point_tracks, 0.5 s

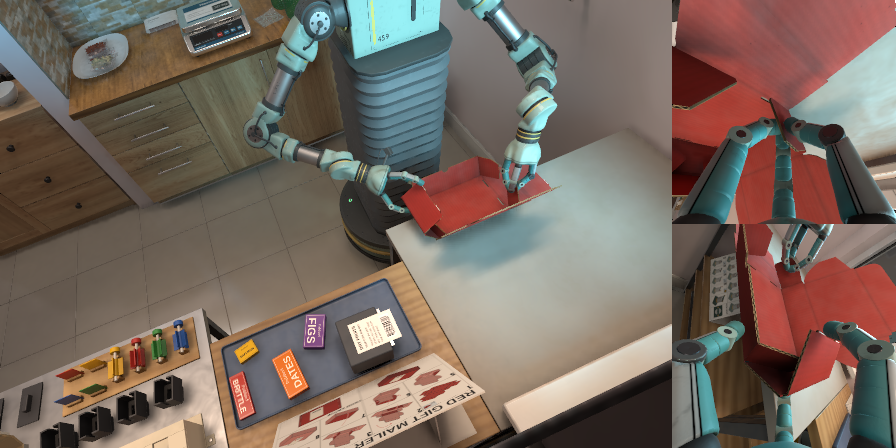R 238 -99 1188, 94 34 -6, -25 55 -80, 99, tips 0 -58 147, 50 29 147, -49 29 147. L 522 -108 1145, 0 82 57, 100 0 0, 0, tips 0 9 146, 5 -4 145, -5 -4 146. Base. Camera 1802, -16 -55 -82
0: (375.8, 177.4, 1.194)
1: (414.4, 181.6, 1.235)
2: (411.0, 200.2, 1.140)
3: (0.000, -0.058, 0.147)
4: (0.050, 0.029, 0.147)
5: (-0.049, 0.029, 0.147)
10: (522.8, 148.7, 1.077)
11: (515.0, 186.5, 1.145)
12: (508.2, 186.5, 1.145)
13: (0.000, 0.009, 0.146)
14: (0.005, -0.004, 0.145)
15: (-0.005, -0.004, 0.146)
base: (0.000, 0.000, 0.000)

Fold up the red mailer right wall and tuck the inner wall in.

0: (375.7, 177.2, 1.195)
1: (414.4, 181.5, 1.235)
2: (410.9, 200.1, 1.140)
5: (-0.050, 0.029, 0.147)
10: (510.3, 151.6, 1.091)
11: (510.5, 186.3, 1.166)
12: (494.1, 189.4, 1.160)
13: (0.000, -0.018, 0.128)
14: (-0.025, 0.015, 0.117)
15: (0.024, 0.014, 0.118)
